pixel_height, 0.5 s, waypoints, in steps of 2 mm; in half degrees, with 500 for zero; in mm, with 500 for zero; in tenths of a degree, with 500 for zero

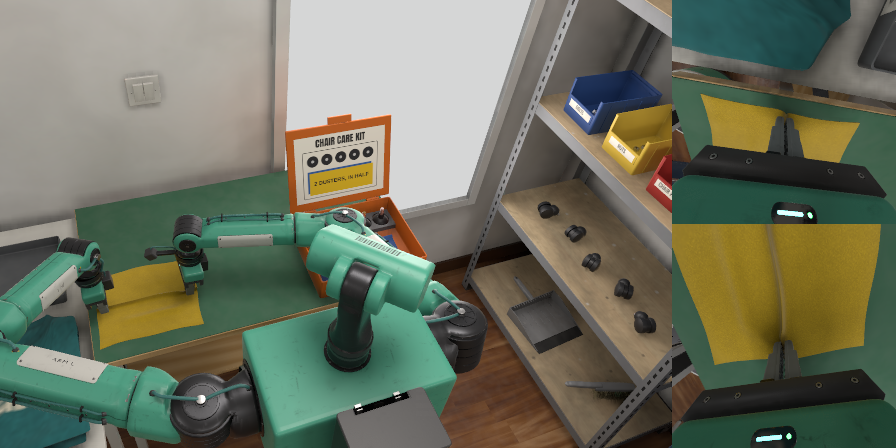R -274 1273 977, -8 100 -2, -38 -1 92, 4. L -476 1273 904, 7 100 3, -37 0 93, 2. Base. Camera 2137, 6 71 70, 100 -9 0

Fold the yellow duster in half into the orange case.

R186272467500500499496 L097290468500500500498 B500500500
